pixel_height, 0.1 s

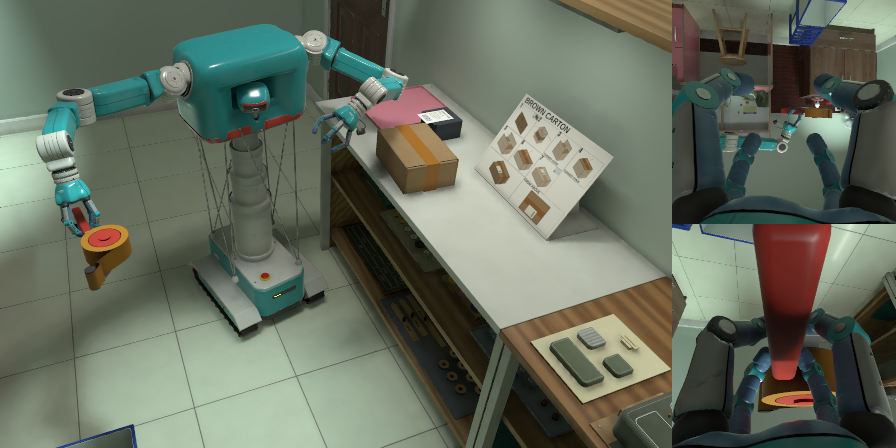R -607 933 1156, 23 91 -35, 94 -30 -14, 26, tips 0 -19 123, 20 0 123, 0 21 123, -21 0 122. L -14 930 1620, -69 57 -44, 72 58 -38, 66, tips 0 40 123, 40 0 123, 0 -39 124, -40 0 123. Base. Camera 1112, 1 61 79, 100 -2 0

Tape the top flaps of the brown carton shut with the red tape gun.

R084229180499500499485t502531478i457501461m506457461r539501466 L324139182500500500501t500500501i500500500m500499500r499500500 B557500500
